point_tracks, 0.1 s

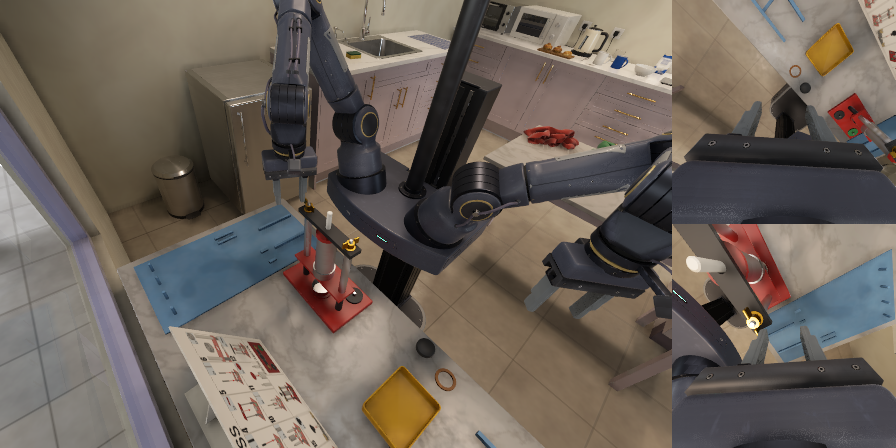R -109 -63 716, -9 71 70, -95 15 -28, 46. L 353 132 483, -9 71 70, -99 -15 2, 63. Base. Camera 762, 9 -71 -70
0: (288.4, 152.3, 0.633)
1: (302.7, 194.7, 0.726)
2: (275.3, 198.2, 0.707)
10: (608.8, 257.9, 0.400)
11: (528.6, 300.9, 0.484)
12: (580.5, 309.1, 0.482)
base: (0.000, 0.000, 0.000)

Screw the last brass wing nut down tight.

0: (294.9, 152.0, 0.638)
1: (307.9, 193.2, 0.733)
2: (281.7, 198.6, 0.710)
10: (608.8, 258.0, 0.400)
11: (528.6, 301.0, 0.484)
12: (580.5, 309.1, 0.482)
